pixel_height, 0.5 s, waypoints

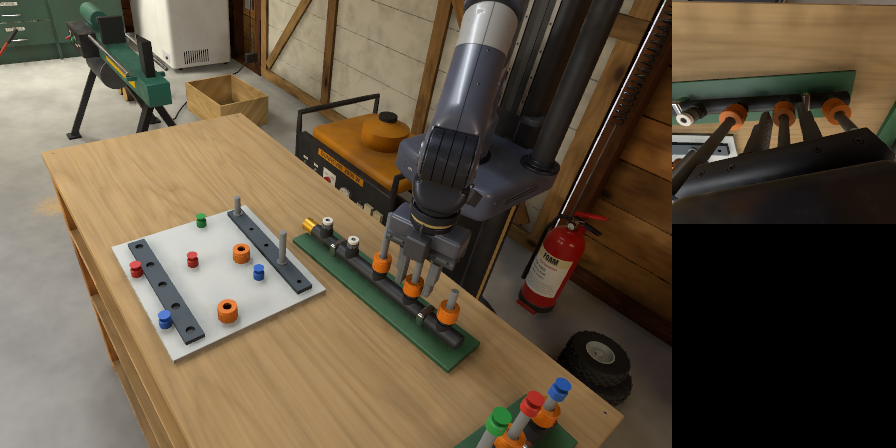R 175 503 531, 0 100 1, 82 0 -57, 37. Base. Camera 577, 6 60 80, 100 -10 0

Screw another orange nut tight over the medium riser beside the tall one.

R414281074500500500463 B500500500
